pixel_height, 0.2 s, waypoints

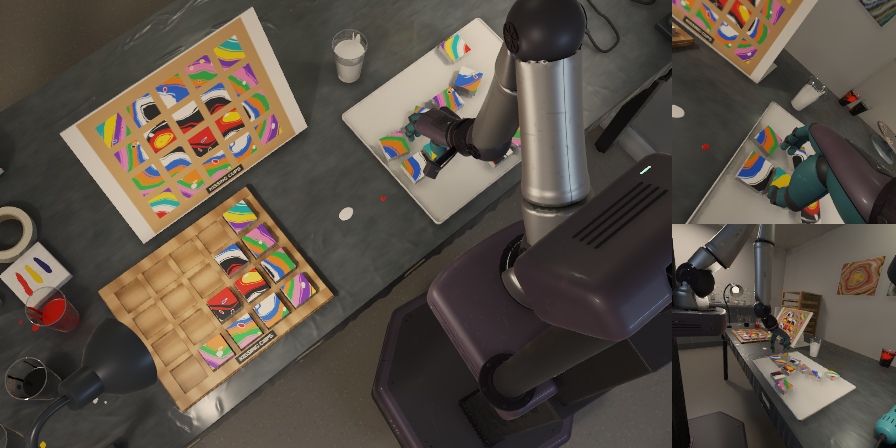R 178 1374 650, 0 100 0, -62 0 78, 56, tips 14 15 125, 21 86 125, 4 86 125, -10 43 55, -22 42 51. Base. Camera 1448, 0 94 34, 100 0 0

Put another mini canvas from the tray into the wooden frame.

R461143072500500500501t500500500i501500500r500500500l500500500
